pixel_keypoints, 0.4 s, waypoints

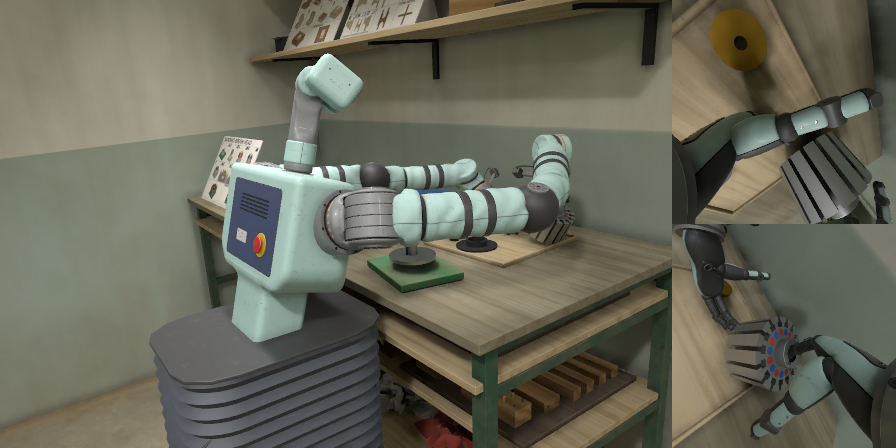R 555 -25 1320, 8 96 27, 59 -27 76, 81, tips 10 -13 102, 20 76 107, 4 128 86. L 510 -16 1431, 71 22 -67, -1 -94 -33, 61, tips 96 7 50, 18 -60 105, 13 -72 100. Base. Camera 1286, -8 -96 -27

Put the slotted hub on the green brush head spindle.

R718417500712494500722480499t500500500i497494500m500500500 L644478501684468500681513501t500500500i499498500m501495497 B500500500
